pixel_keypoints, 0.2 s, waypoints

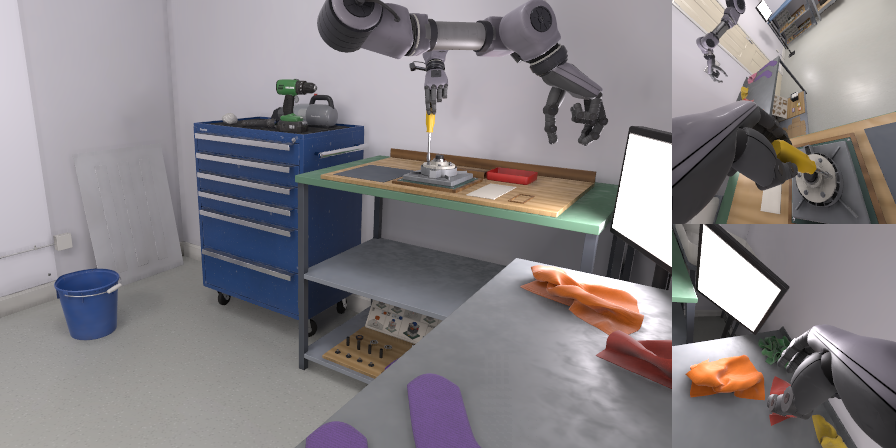R 440 -164 1002, -2 96 28, 100 2 -2, 41, tips 15 19 124, 23 75 126, 5 75 125, -11 40 66, -27 38 59. L 325 -389 1816, 6 96 27, 19 -27 94, 19, tips 15 -28 124, 22 -64 125, 5 -62 125, -12 -43 56, -28 -40 50. Base. Camera 1243, 1 -96 -29

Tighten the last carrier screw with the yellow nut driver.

R740270500712369500748369500t500500500i500500500m500501500r500500500l500500500 L594273496591327495596328504t506464484i498525489m500512494r500500500l500500500 B500500500
